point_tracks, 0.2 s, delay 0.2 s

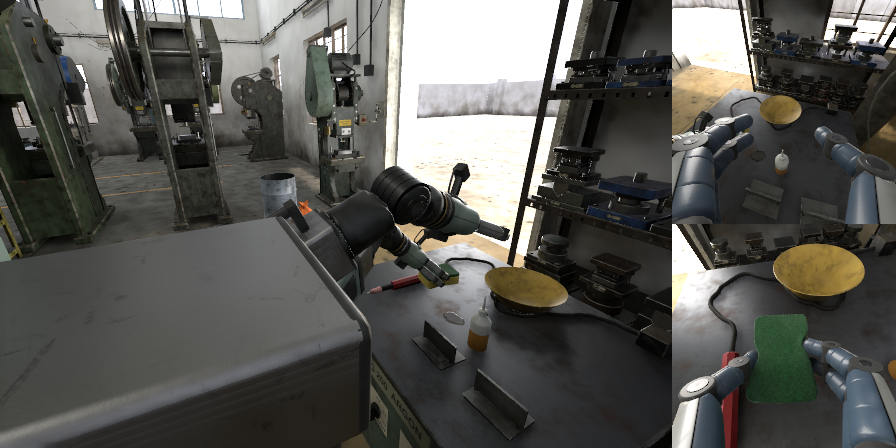R 278 137 868, 73 53 44, 27 36 -89, 47, tips 0 -34 145, 12 29 146, -12 31 147. L 260 7 572, 72 18 67, 61 28 -74, 68, tips 0 43 146, 12 -42 147, -12 -42 147. Camera 540, -3 -93 -37
0: (408.0, 251.3, 0.816)
1: (428.6, 266.7, 0.898)
2: (442.1, 278.7, 0.838)
3: (0.000, -0.034, 0.145)
4: (0.012, 0.029, 0.146)
5: (-0.012, 0.031, 0.147)
10: (445.3, 213.7, 0.492)
11: (501.4, 234.5, 0.540)
12: (455.6, 220.4, 0.605)
13: (0.000, 0.043, 0.146)
14: (0.012, -0.042, 0.147)
15: (-0.012, -0.042, 0.147)

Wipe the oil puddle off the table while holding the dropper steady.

0: (408.0, 251.4, 0.816)
1: (430.1, 267.9, 0.891)
2: (440.6, 277.3, 0.845)
3: (0.000, -0.029, 0.145)
4: (0.012, 0.027, 0.146)
5: (-0.012, 0.028, 0.146)
10: (443.5, 233.4, 0.504)
11: (498.6, 252.1, 0.552)
12: (453.8, 236.4, 0.617)
